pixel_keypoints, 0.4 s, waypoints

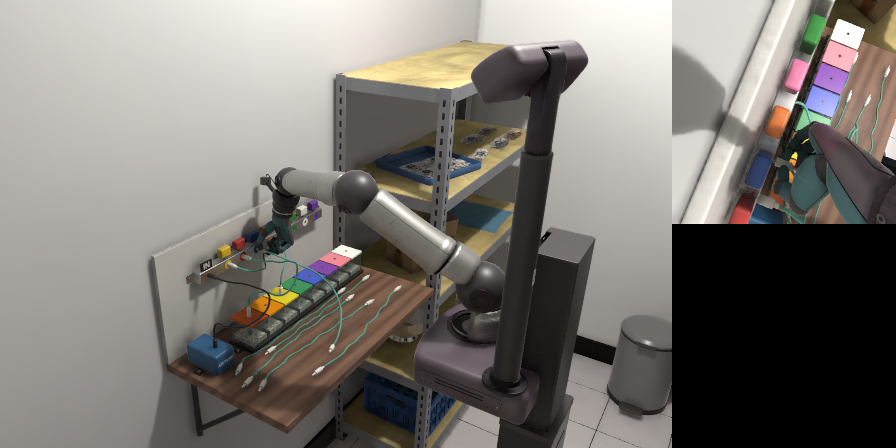R -216 83 1733, -64 77 -5, 45 42 79, 0, tips 17 36 106, 19 56 108, 6 45 63, -10 43 56, -22 42 51. Base. Camera 1854, 0 -91 -41

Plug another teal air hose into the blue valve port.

R449492500420538502424542502t504519487i504482488m500500499r500500500l500500500 B500501500
